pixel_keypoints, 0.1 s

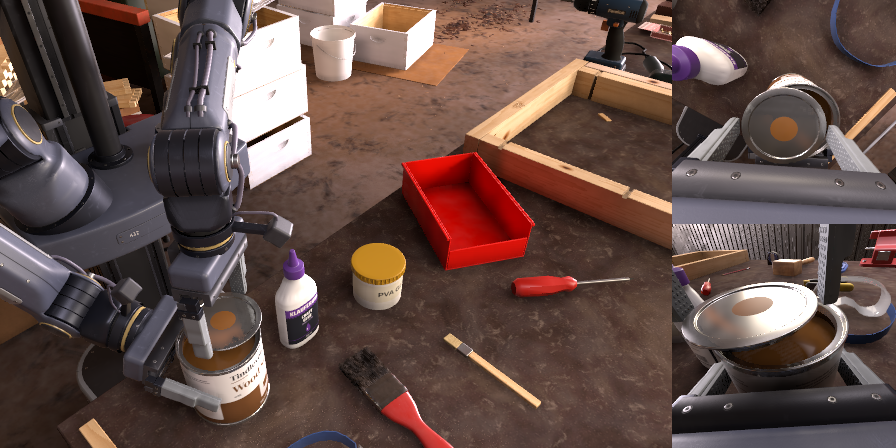R -144 188 724, 93 36 1, -23 62 -75, 105. L -146 116 691, 1 80 60, -23 59 -77, 103. Camera 663, -2 -78 -63

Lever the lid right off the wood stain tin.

R309662502407665494376763512 L372507495366669496400582484
